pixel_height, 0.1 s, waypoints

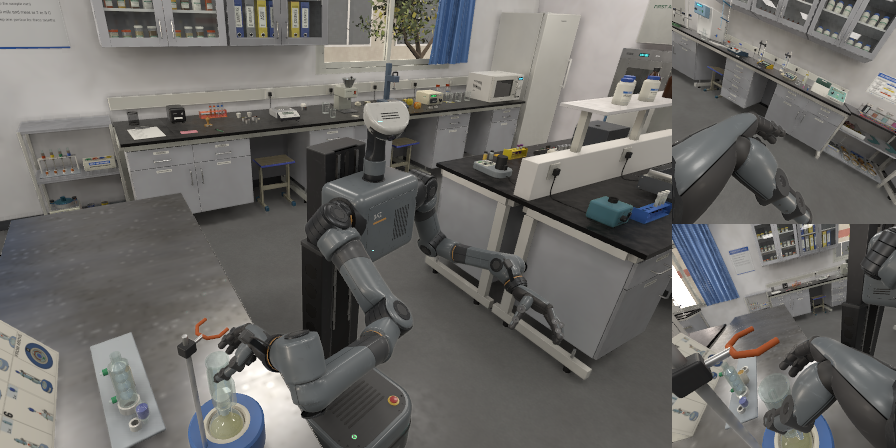R -207 624 597, -75 66 -5, -6 0 100, 62, tips 17 8 124, 27 86 125, 6 86 124, -13 40 66. L 572 767 863, -31 51 -80, -93 1 37, 96, tips 17 13 122, 29 -106 123, 6 -107 125, -18 -107 121. Base. Camera 887, 1 46 89, 100 -3 0

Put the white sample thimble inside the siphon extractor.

R231354268500501500496t500503500i500497500m500497500r500500500 L534330119500500500500 B500500500
